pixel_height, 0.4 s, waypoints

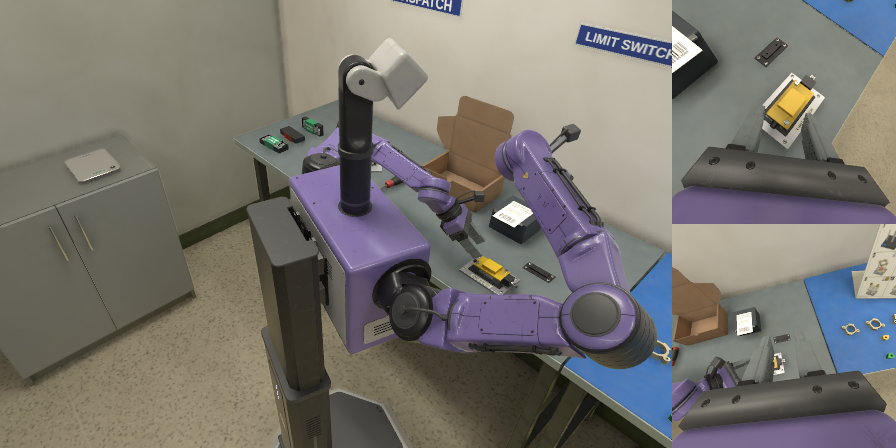R 452 554 806, 62 64 46, 59 0 -80, 31. L 377 854 963, 63 74 -22, -34 1 -94, 53. Base. Camera 942, -1 62 78, 100 2 0

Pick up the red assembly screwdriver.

R554187388 L440209114500497501502 B500500500
